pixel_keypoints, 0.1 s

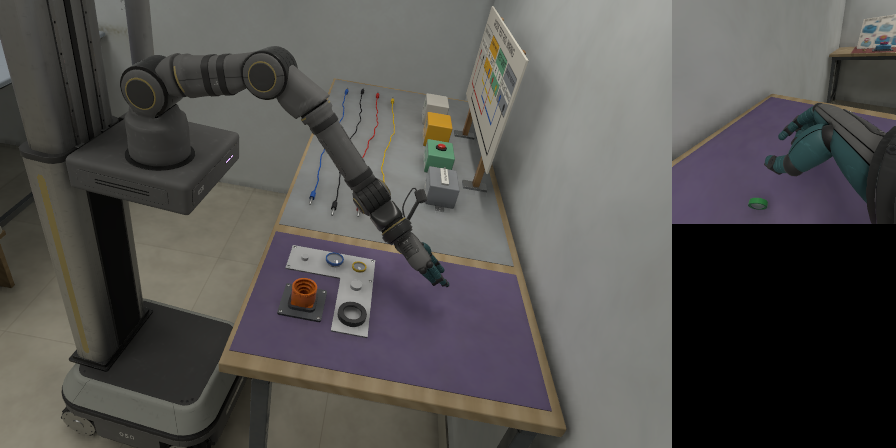R 217 106 991, 68 56 46, 6 59 -80, 17, tips 13 18 104, 13 60 105, 5 37 61. Base. Camera 701, 13 -80 -58

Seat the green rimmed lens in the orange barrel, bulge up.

R565517549599558542602572548t500504500i500495499m501500500 B500500500
